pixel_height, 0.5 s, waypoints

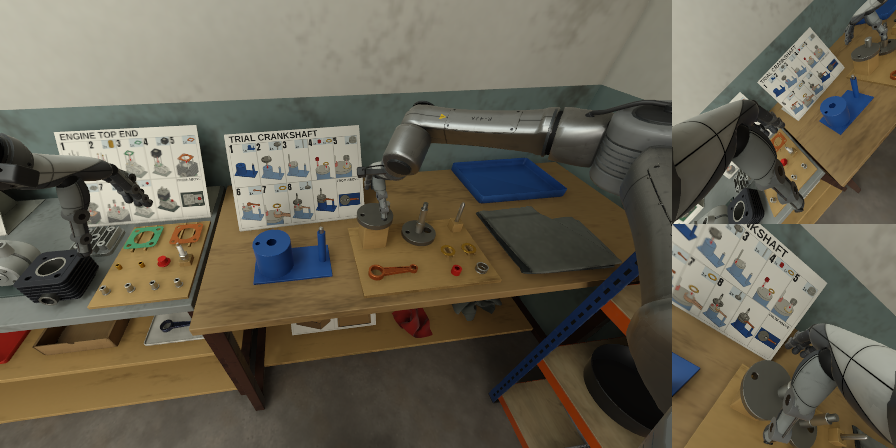R 108 464 617, 0 100 2, -12 -2 99, 104, tips 8 -17 129, 25 119 131, 7 119 132, -11 120 128. L -359 307 348, 0 100 1, -15 1 -99, 104, tips 9 10 133, 25 -112 135, 6 -113 135, -11 -113 131. Base. Camera 631, 0 66 75, 100 0 0

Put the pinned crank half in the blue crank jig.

R373214115501498500500t500500500i500500499m500500500r500500500 L116222324 B500500500
